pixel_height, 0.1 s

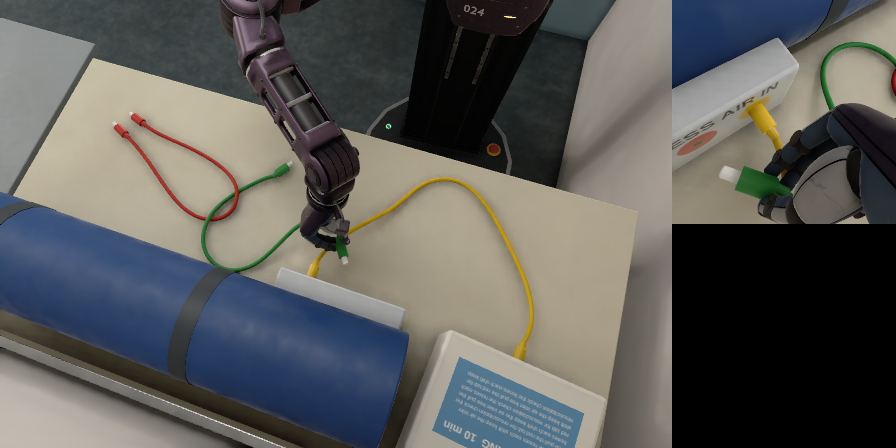R -37 792 222, 48 85 -22, -88 47 -8, 10, tips 12 26 105, 20 49 106, 4 48 105, -8 36 47, -18 35 43. Base. Camera 898, -5 95 31, 100 5 0

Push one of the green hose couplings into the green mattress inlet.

R359249105499529485490t503524491i498487495m500490495r500500500l500500500 B500500500
